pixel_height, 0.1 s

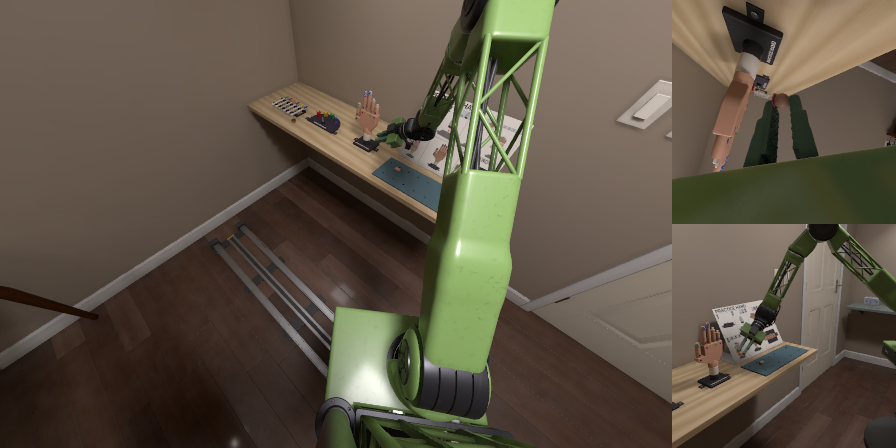R 185 612 908, -61 59 52, -28 45 -85, 16. Base. Camera 725, 0 82 58, 100 0 0

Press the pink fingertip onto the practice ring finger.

R376135131509487491484 B500500500
